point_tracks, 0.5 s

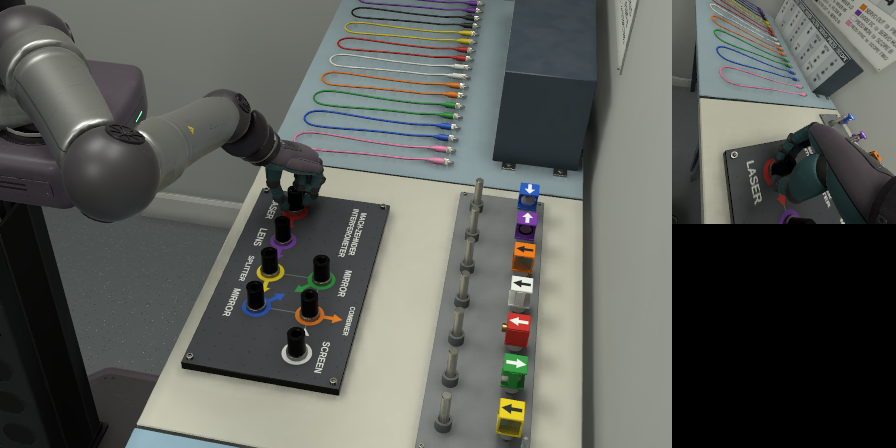R -66 -41 1422, 3 78 63, 84 -36 41, 18, tips 15 27 125, 24 60 125, 6 61 125, -10 43 56, -22 41 51. Base. Camera 915, 0 -77 -64
0: (289.8, 136.1, 1.347)
1: (284.4, 202.1, 1.415)
2: (304.4, 194.0, 1.430)
3: (0.015, 0.027, 0.125)
4: (0.024, 0.060, 0.125)
5: (0.006, 0.061, 0.125)
6: (-0.010, 0.043, 0.056)
7: (-0.022, 0.041, 0.051)
base: (0.000, 0.000, 0.000)

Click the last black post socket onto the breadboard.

0: (289.6, 144.0, 1.355)
1: (287.7, 207.6, 1.426)
2: (299.9, 202.7, 1.435)
3: (0.016, 0.039, 0.122)
4: (0.023, 0.055, 0.124)
5: (0.006, 0.054, 0.123)
7: (-0.021, 0.041, 0.051)
